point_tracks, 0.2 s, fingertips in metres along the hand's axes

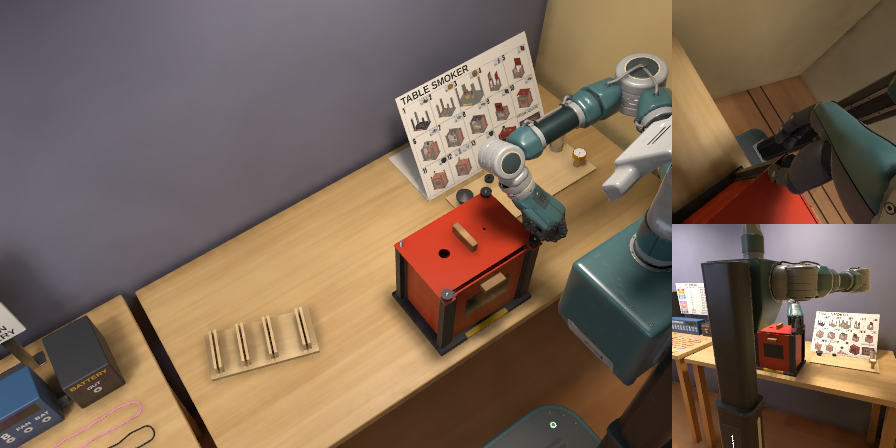R 435 13 1464, 8 59 81, 88 34 -33, 28, tips 15 25 124, 24 68 125, 7 68 125, -10 41 66, -22 39 59. Base. Camera 1477, -9 -58 -81
0: (548.6, 194.2, 1.367)
1: (527.9, 225.2, 1.472)
2: (549.7, 233.0, 1.456)
3 thumb: (0.015, 0.025, 0.124)
4 index: (0.024, 0.068, 0.125)
5 middle: (0.007, 0.068, 0.125)
6 ring: (-0.010, 0.041, 0.066)
7 little: (-0.022, 0.039, 0.059)
base: (0.000, 0.000, 0.000)

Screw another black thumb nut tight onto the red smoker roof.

0: (539.5, 197.5, 1.364)
1: (519.7, 228.5, 1.469)
2: (541.2, 235.5, 1.454)
3 thumb: (0.016, 0.026, 0.124)
4 index: (0.023, 0.067, 0.125)
5 middle: (0.006, 0.068, 0.125)
7 little: (-0.021, 0.039, 0.059)
